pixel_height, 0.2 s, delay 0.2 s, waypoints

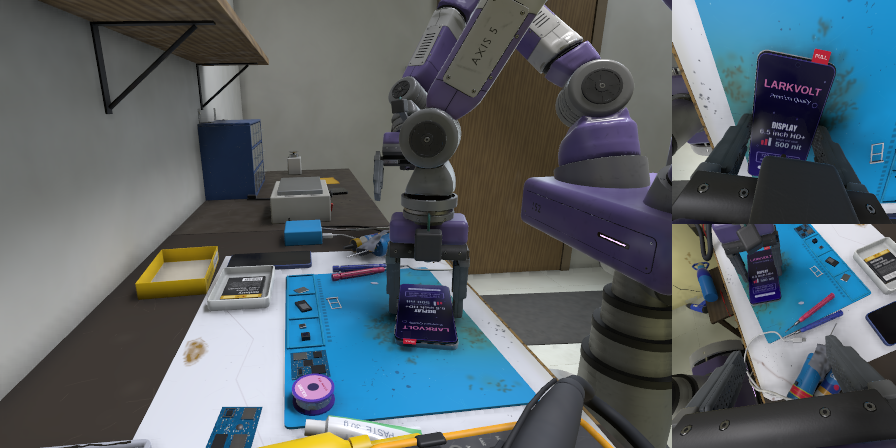R 126 159 750, -13 74 -66, -98 0 19, 94. L 116 263 511, 1 100 0, -98 1 19, 74. Camera 284, -1 28 96, 100 2 0

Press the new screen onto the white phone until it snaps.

R405192124500499500500 L425304019500501500490
